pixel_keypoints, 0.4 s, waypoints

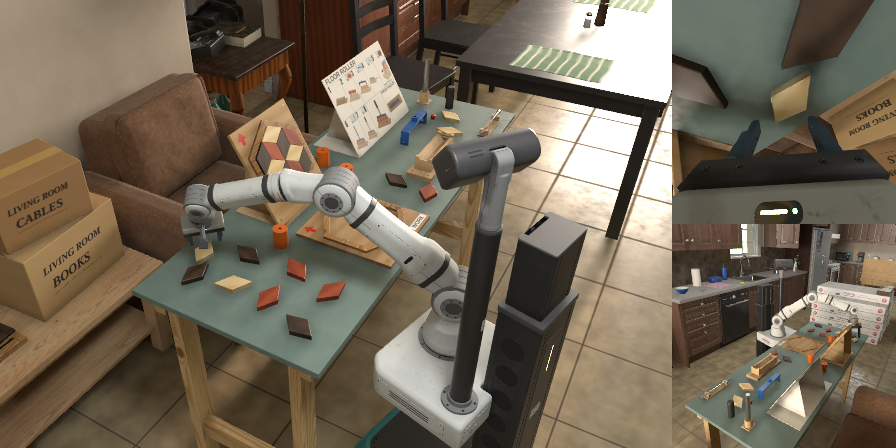R -374 42 1843, -10 45 88, -96 17 -20, 68. Base. Camera 1179, 0 -80 -60

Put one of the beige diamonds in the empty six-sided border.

R363503500381527499353533500
